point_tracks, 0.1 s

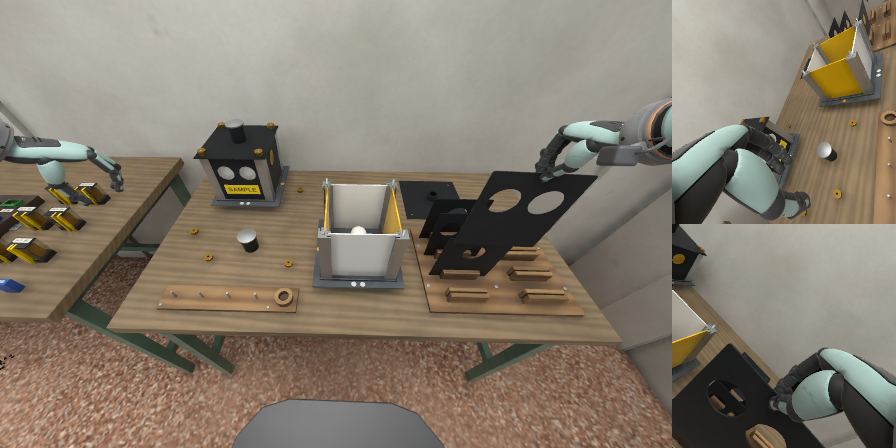R 332 -77 382, 1 54 84, 3 -84 54, 0, tips 13 38 104, 17 46 105, 3 46 105. L -411 -55 421, 0 68 74, -60 59 -54, 34, tips 13 -16 104, 18 -63 106, 3 -62 105. Base. Head 2 42. Camera 1395, 0 -68 -74
0: (620.0, 101.2, 0.280)
1: (547.8, 178.9, 0.376)
2: (542.2, 169.6, 0.387)
3: (0.013, 0.038, 0.104)
4: (0.017, 0.046, 0.105)
5: (0.003, 0.046, 0.105)
10: (37.0, 124.1, 0.333)
11: (81.5, 199.6, 0.406)
12: (116.4, 183.5, 0.436)
13: (0.013, -0.016, 0.104)
14: (0.018, -0.063, 0.106)
15: (0.003, -0.062, 0.105)
base: (0.000, 0.000, 0.000)
head: (0.033, 0.730)

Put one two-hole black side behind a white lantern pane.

0: (590.4, 76.7, 0.284)
1: (526.0, 159.5, 0.380)
2: (521.1, 150.8, 0.391)
3: (0.019, 0.076, 0.076)
4: (0.016, 0.019, 0.087)
5: (0.004, 0.029, 0.095)
10: (37.6, 124.1, 0.334)
11: (82.0, 199.5, 0.407)
12: (116.8, 183.4, 0.437)
head: (0.035, 0.729)
